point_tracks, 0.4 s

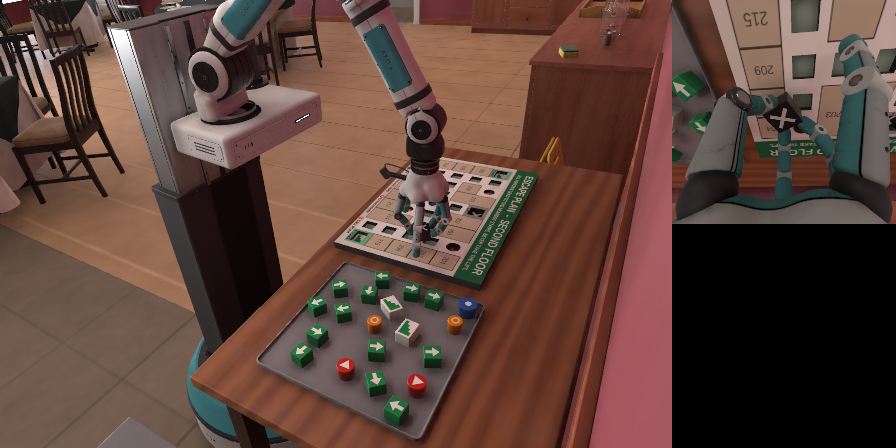R 198 9 1072, 8 83 55, 100 -7 -4, 36, tips 0 -26 146, 90 -29 145, 15 21 146, -14 21 146, -89 -29 145. Base. Camera 689, -9 -83 -55
0: (423.4, 180.3, 1.007)
1: (409.8, 227.7, 1.073)
2: (434.3, 226.0, 1.071)
3: (0.000, -0.026, 0.146)
4: (0.090, -0.029, 0.145)
5: (0.015, 0.021, 0.146)
6: (-0.014, 0.021, 0.146)
7: (-0.089, -0.029, 0.145)
base: (0.000, 0.000, 0.000)

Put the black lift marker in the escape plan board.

0: (457.9, 161.8, 1.063)
1: (446.1, 206.1, 1.136)
2: (463.5, 207.6, 1.124)
3: (0.000, -0.012, 0.140)
5: (0.012, 0.013, 0.142)
6: (-0.010, 0.011, 0.142)
